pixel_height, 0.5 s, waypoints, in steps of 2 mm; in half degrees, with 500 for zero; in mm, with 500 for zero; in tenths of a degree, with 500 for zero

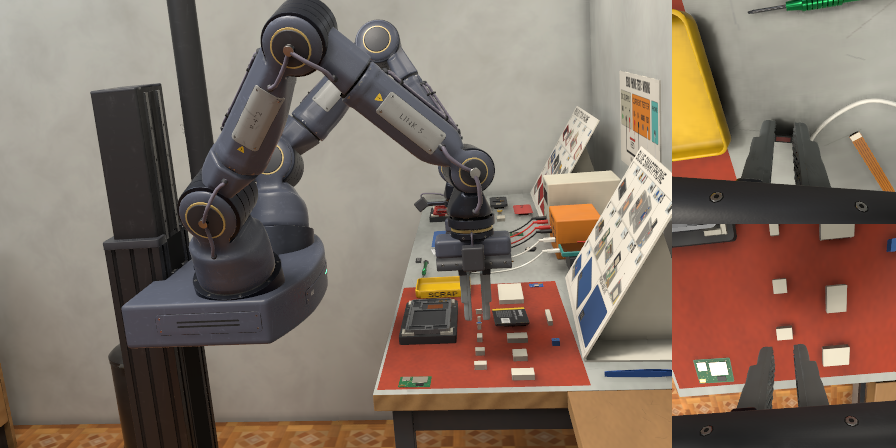R 178 415 1156, 0 100 0, 99 0 -17, 16. L 232 485 1628, 0 100 0, 39 0 92, 15. Base. Camera 1286, -2 22 98, 100 10 0

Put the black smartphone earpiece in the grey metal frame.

R476310435 L463254416500494500499 B500500500
